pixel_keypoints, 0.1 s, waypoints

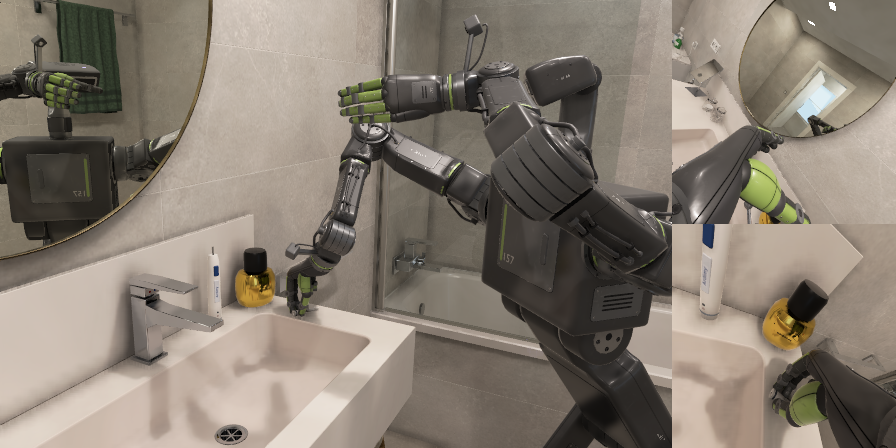R -88 198 1252, -9 98 20, -60 -21 77, 6, tips 15 35 125, 24 57 126, 6 56 125, -10 40 65, -21 39 58. L 63 -228 958, -57 -2 82, 82 -11 57, 96, tips 15 12 123, 21 -106 124, 4 -106 125, -13 -107 122, -28 -104 102. Camera 509, 2 -97 -24

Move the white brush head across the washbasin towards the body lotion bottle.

R465552500464627502460623498t502516494i498490497m499493497r500500497l501500498 L580290500558311500508309500
